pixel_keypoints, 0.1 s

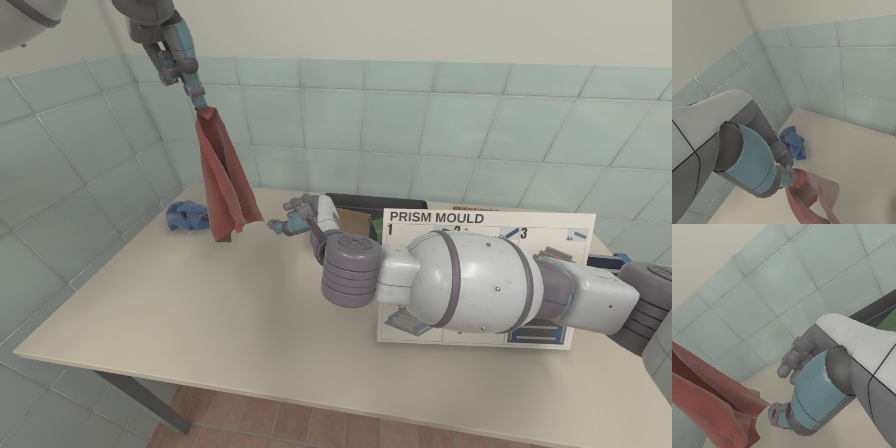R -113 -16 573, -82 1 57, 47 -57 68, 37, tips 21 29 153, 29 87 155, 6 87 155. L -258 -230 478, 12 68 73, 72 44 -53, 0, tips 23 -45 154, 26 -64 155, 9 -56 78. Base. Head 6 40. Camera 588, 0 -77 -64

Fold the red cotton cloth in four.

R487482525437495522451477514t500501500i500498500m500499500 L317186501t502471489i504528487m500500500 B500500500
